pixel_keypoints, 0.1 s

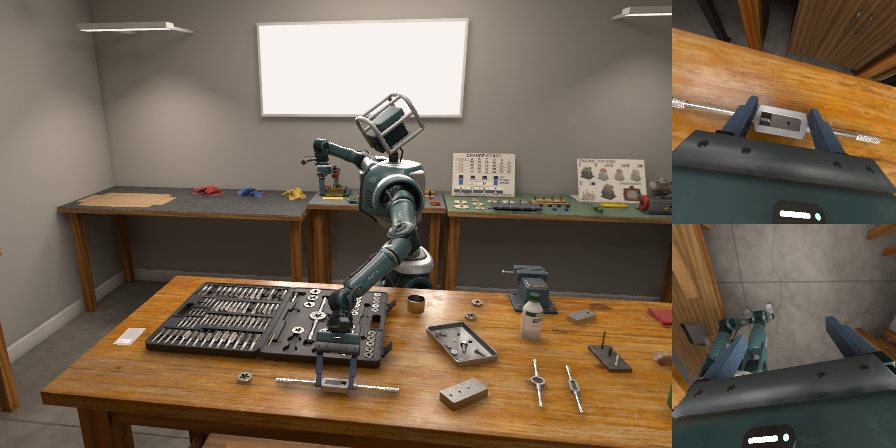R -67 -166 2313, 1 96 29, -7 -28 96, 110. L -3 394 1199, -10 92 -38, -99 -5 14, 70. Base. Camera 756, -1 -96 -29

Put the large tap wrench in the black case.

R485410500486452500485443500 L504642496483712497514717496
